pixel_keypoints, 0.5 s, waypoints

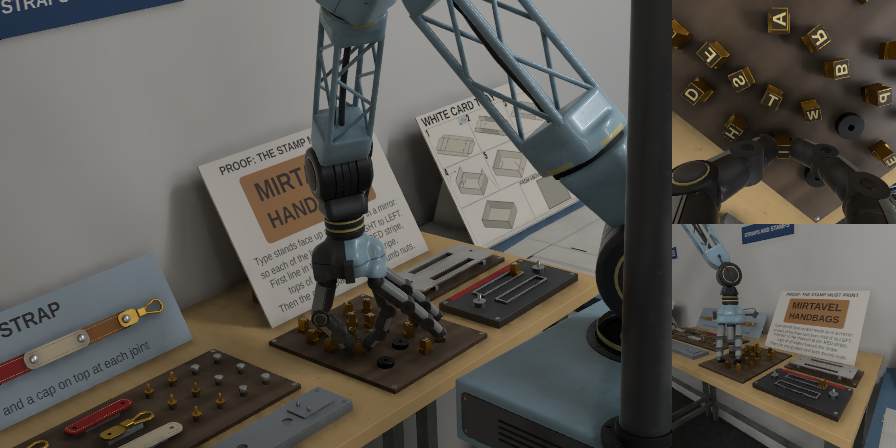R 35 177 1747, 11 93 35, 99 -11 -3, 8, tips 0 -17 176, 30 124 157, 0 14 178, -30 124 158. Base. Camera 809, -6 -93 -35

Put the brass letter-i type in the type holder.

R513552498514658498527656498t500512496i500485511m500483492r500484512 B500500500
